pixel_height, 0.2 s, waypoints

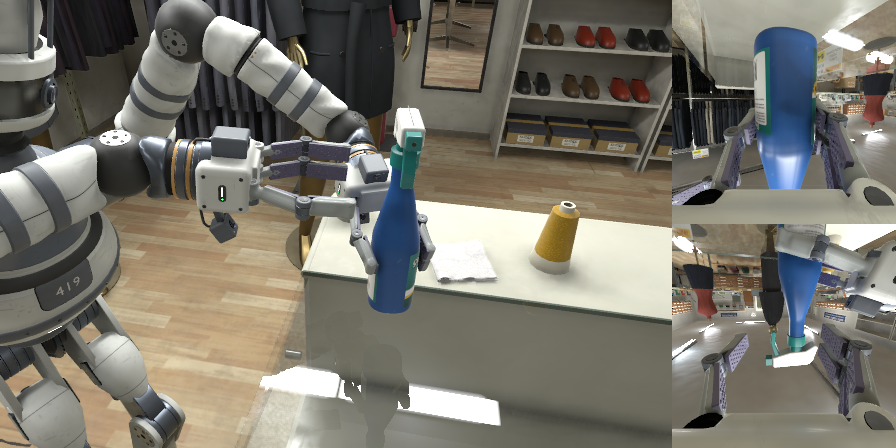R 9 254 456, 99 11 4, -4 0 100, 89. L 81 366 475, 26 31 -92, 96 1 27, 59. Camera 507, 1 56 83, 100 -2 0

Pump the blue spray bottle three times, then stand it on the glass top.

R342180254500501500500 L397259142500492499488
